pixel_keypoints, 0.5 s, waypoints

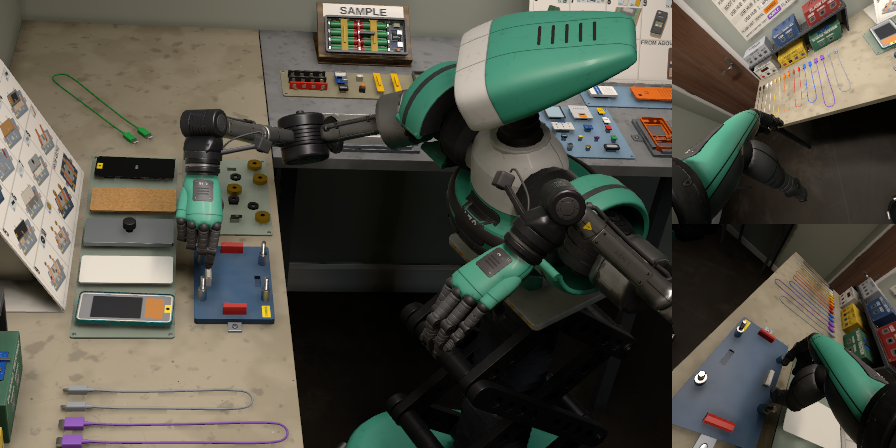R -219 49 1934, -9 81 58, 8 59 -81, 23, tips 15 20 124, 15 74 125, 7 43 74, -10 40 66, -22 39 59. L 177 140 1543, -10 80 59, 88 -20 43, 96, tips 15 12 123, 21 -106 124, 4 -106 125, -13 -107 122, -28 -104 102. Base. Camera 1247, 10 -81 -58

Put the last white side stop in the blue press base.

R373420509373497507369516509t500500500i500500500m500500500r500500500l500499501 L642549500661635500591665500 B500500500
